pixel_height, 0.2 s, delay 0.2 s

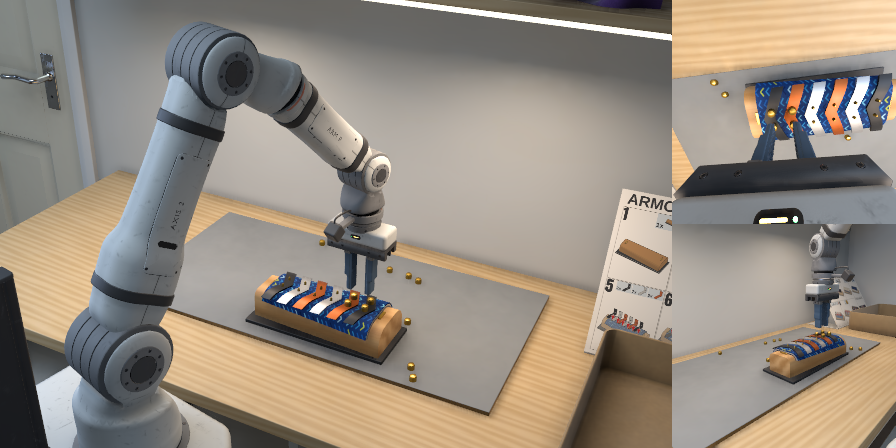R 53 776 1224, 0 100 0, -87 0 48, 25. Camera 896, 1 47 88, 100 -1 0

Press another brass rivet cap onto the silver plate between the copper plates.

R403278112500514501500
